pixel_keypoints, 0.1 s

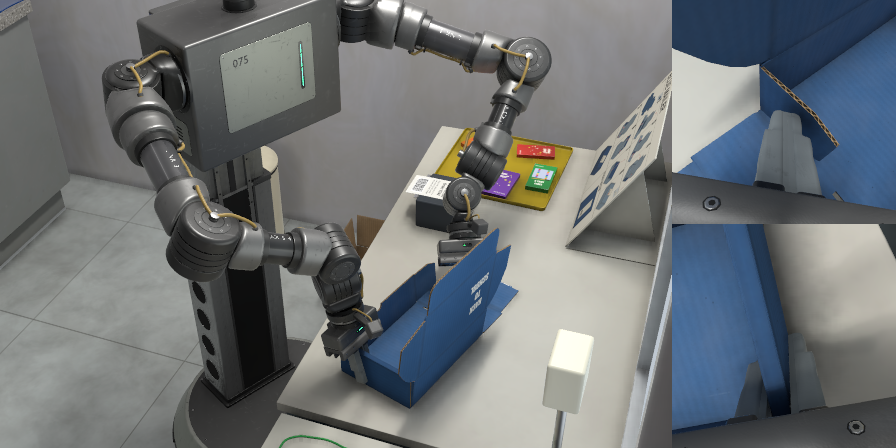R 53 280 1689, 25 87 42, -64 48 -60, 9. L 265 151 1784, 6 98 -19, -100 6 1, 0. Base. Camera 1252, -4 -80 -59

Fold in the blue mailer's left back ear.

R511644501531718499524728503 L618538483620629482630629482 B500500500
